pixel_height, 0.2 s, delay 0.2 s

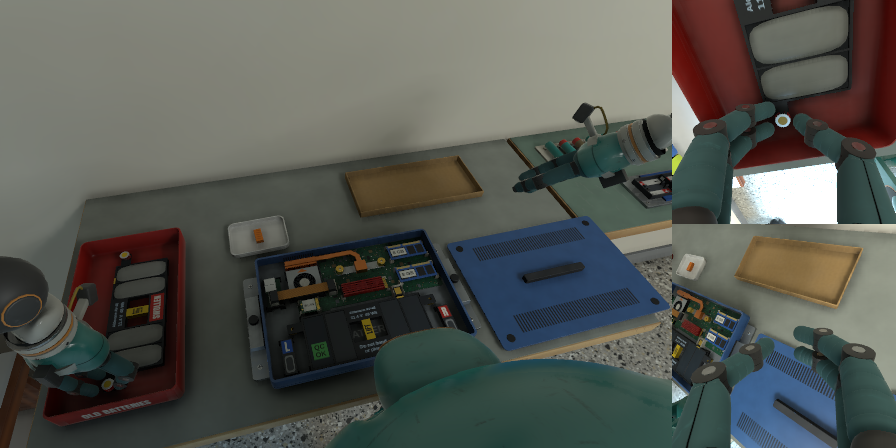R 336 452 488, -58 76 29, 70 28 65, 19, tips 0 -18 145, 12 17 147, -12 17 147. L -312 563 191, 0 100 0, 100 0 -1, 18, tips 0 18 145, 12 -17 147, -12 -17 146. Base. Camera 592, 1 76 65, 100 -2 0

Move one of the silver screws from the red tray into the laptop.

R526183141500500500499t500500500i500500500m500500500 L105380029500471500500t500500499i500500500m500500500
